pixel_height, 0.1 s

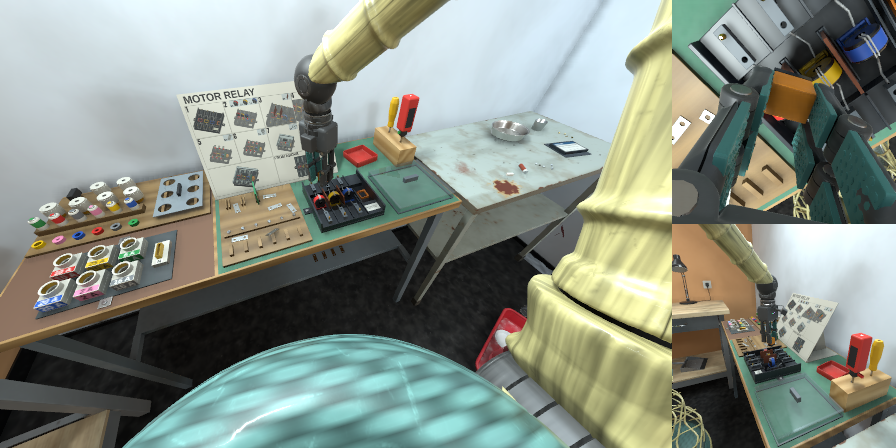R -42 372 525, 0 100 1, 82 1 -57, 27. Camera 482, 0 74 67, 100 0 0

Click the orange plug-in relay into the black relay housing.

R333173107500519500473
